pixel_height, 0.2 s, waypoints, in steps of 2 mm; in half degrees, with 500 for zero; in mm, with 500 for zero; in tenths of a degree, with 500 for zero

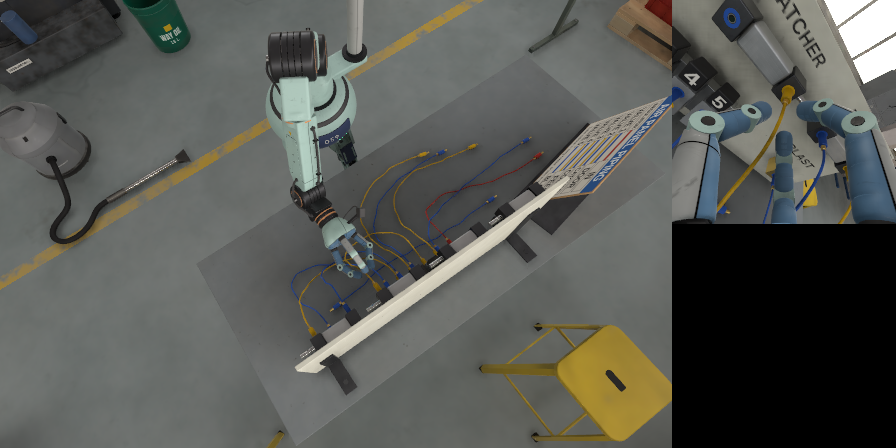R -11 989 262, 57 15 -81, -72 -39 -58, 28, tips 0 -22 146, 19 11 146, -19 11 147. Base. Camera 2083, -8 93 36, 100 8 0

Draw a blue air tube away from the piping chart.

R356251554510495509500t500500500i501500500m500500500 B500500500
